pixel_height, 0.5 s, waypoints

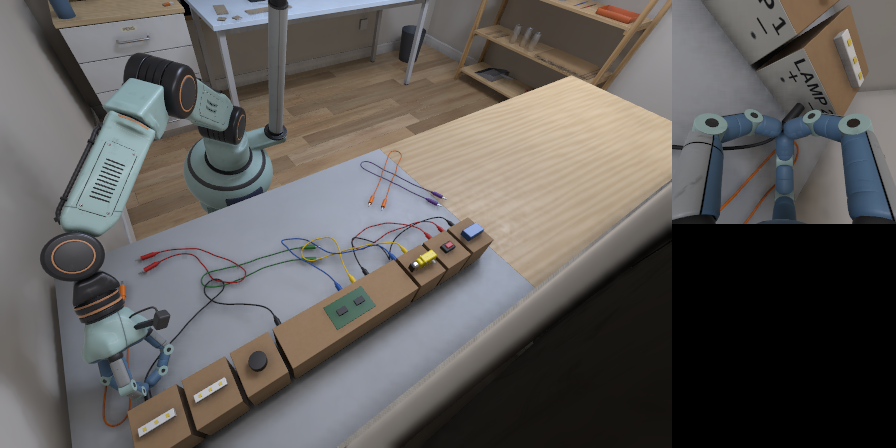R -286 597 105, 36 71 -60, -58 -33 -75, 4, tips 0 -11 131, 8 4 129, -8 6 131. Base. Camera 636, 5 78 63, 100 -6 0

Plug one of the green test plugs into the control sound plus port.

R215295082515464529520t500492501i509506503m491505502
